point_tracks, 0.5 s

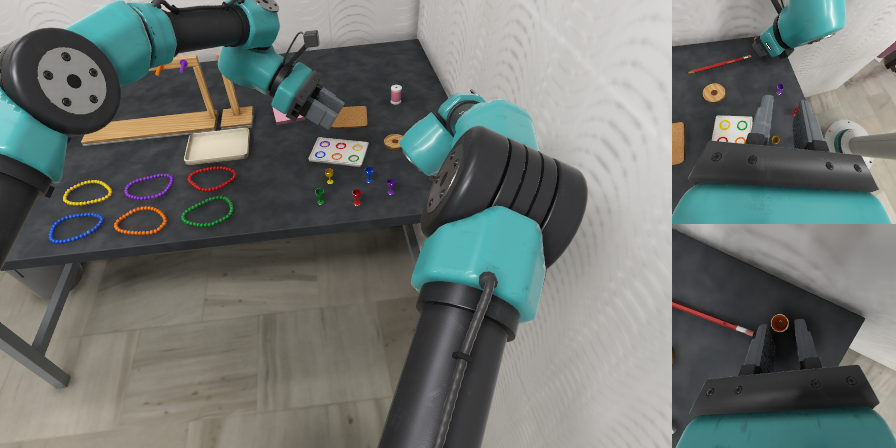R 262 -101 891, 54 18 82, 65 54 -54, 28. L -8 -210 808, 85 51 13, -33 72 -61, 28. Camera 1431, -6 -67 -74
0: (441.2, 157.0, 0.792)
1: (451.2, 169.1, 0.904)
2: (469.6, 180.1, 0.878)
10: (275.8, 77.1, 0.793)
11: (326.4, 119.4, 0.794)
12: (335.0, 105.4, 0.823)

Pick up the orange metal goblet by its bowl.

0: (440.3, 156.8, 0.793)
1: (451.5, 169.5, 0.903)
2: (468.2, 179.6, 0.880)
10: (275.7, 77.1, 0.793)
11: (326.3, 119.4, 0.794)
12: (334.9, 105.3, 0.823)
